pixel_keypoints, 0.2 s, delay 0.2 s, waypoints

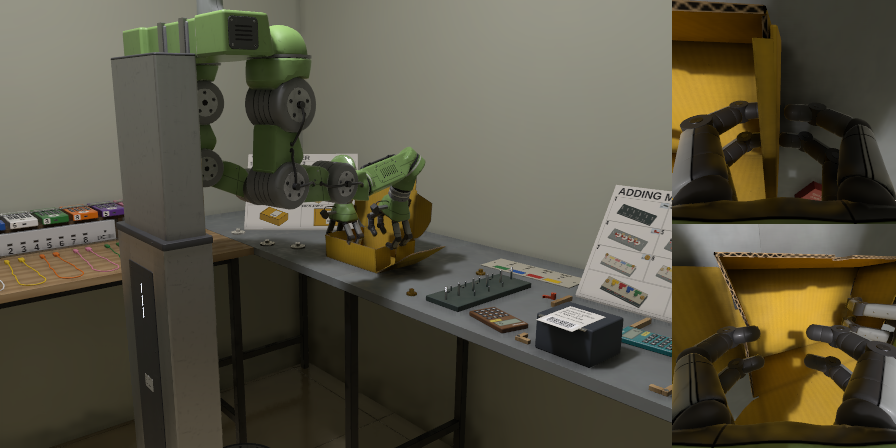R 144 49 1782, -21 84 50, -58 -52 63, 45, tips 18 -31 131, 18 30 131, -18 30 131, -18 -31 131. L 25 78 1938, 1 98 22, -63 -16 76, 11, tips 18 7 124, 18 -19 128, -18 -20 128, -18 1 127. Base. Camera 510, -1 -98 -22

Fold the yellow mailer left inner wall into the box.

R559477501556539500540519503t500498501i500500500m500500500r500489504 L506479501500530508513536493t500523507i500487502m500487502r500530503 B500500500
